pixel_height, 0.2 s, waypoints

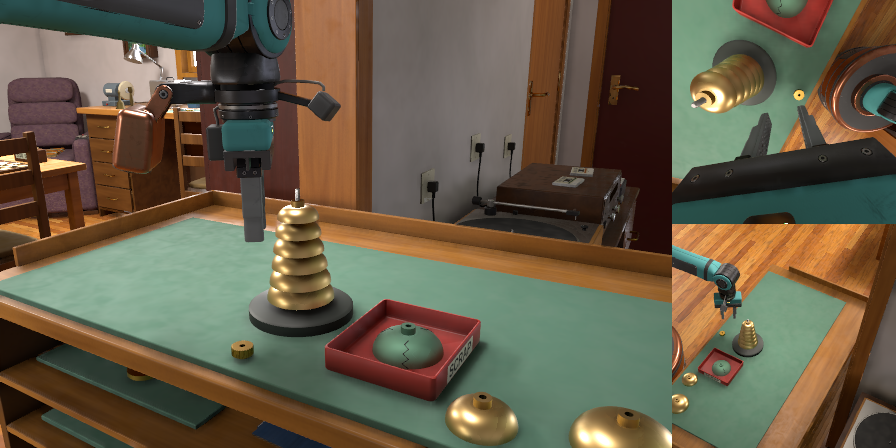R -94 183 620, 0 100 0, 7 0 -100, 38. Camera 341, 0 28 96, 100 1 0

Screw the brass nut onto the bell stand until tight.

R241282100500479500500
